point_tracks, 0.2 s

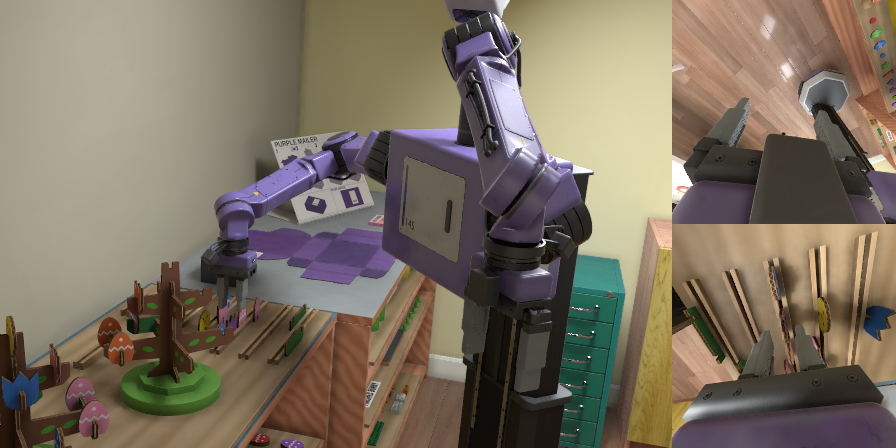R -232 177 1841, -6 96 27, -96 -13 26, 32. L 193 162 979, -6 96 27, -44 -27 86, 94. Base. Camera 1560, 6 -96 -27
0: (232.2, 251.1, 1.809)
1: (241.8, 304.3, 1.834)
2: (220.0, 300.6, 1.848)
10: (510.3, 263.7, 0.946)
11: (470.4, 340.8, 1.028)
12: (529.1, 380.6, 0.930)
base: (0.000, 0.000, 0.000)

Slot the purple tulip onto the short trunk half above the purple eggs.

0: (231.5, 258.4, 1.810)
1: (241.3, 311.3, 1.837)
2: (219.4, 307.6, 1.850)
10: (510.0, 263.8, 0.946)
11: (470.2, 340.9, 1.028)
12: (528.9, 380.8, 0.930)
